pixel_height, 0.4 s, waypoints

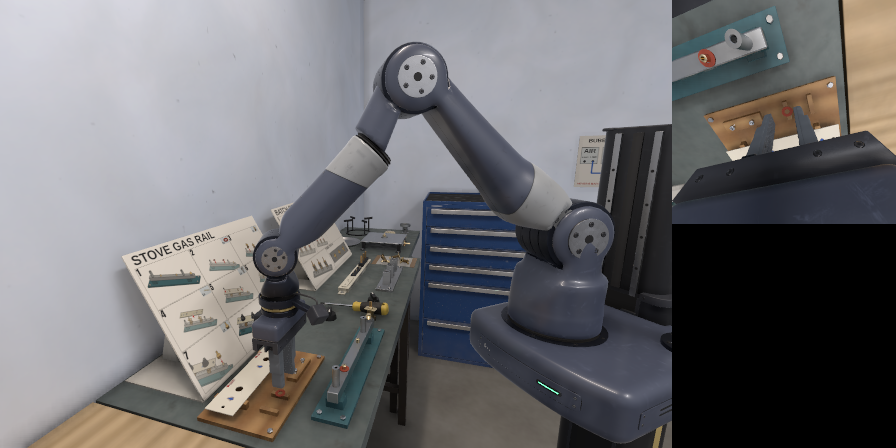R -100 381 539, 0 100 0, -33 0 -95, 30. Base. Camera 438, 0 20 98, 100 2 0

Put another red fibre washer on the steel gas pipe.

R278376052500500501500 B500500500
